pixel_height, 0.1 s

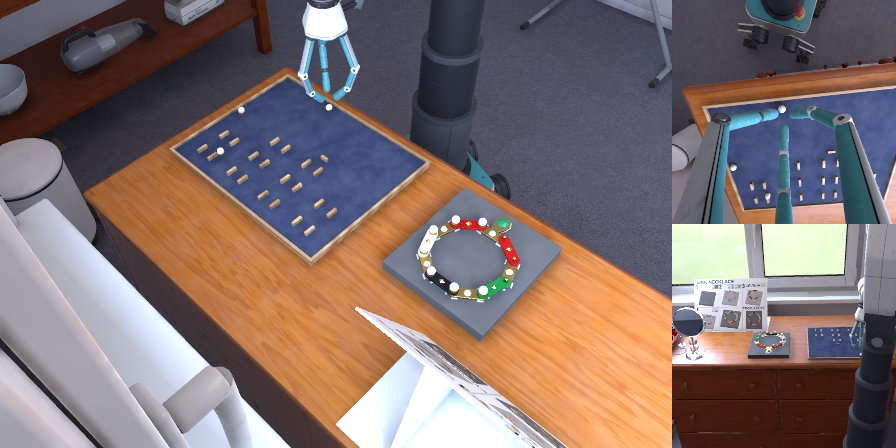R -37 780 973, 0 100 0, 17 0 -99, 20, tips 0 -17 199, 14 8 199, -14 8 200. Base. Camera 837, -2 78 63, 100 3 0

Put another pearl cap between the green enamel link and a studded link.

R328095043500498501501i500500500m500500500 B500500500
